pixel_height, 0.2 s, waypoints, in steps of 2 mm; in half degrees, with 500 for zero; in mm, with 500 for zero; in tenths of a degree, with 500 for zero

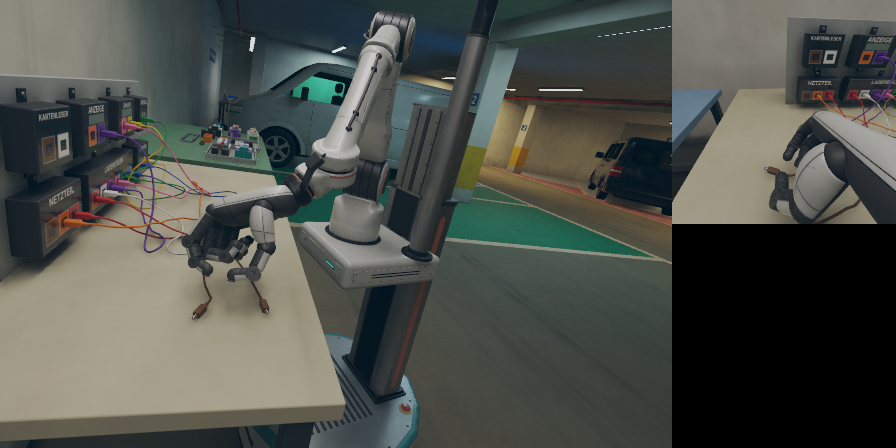R -139 305 523, -8 84 -53, -99 0 15, 11, tips 24 44 155, 25 90 157, 9 62 105, -14 58 94, -30 55 85. Base. Camera 1210, 6 31 95, 98 -18 0

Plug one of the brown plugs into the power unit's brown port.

R207298438500504500499t500500500i500500500m500501500l500500500 B500500500
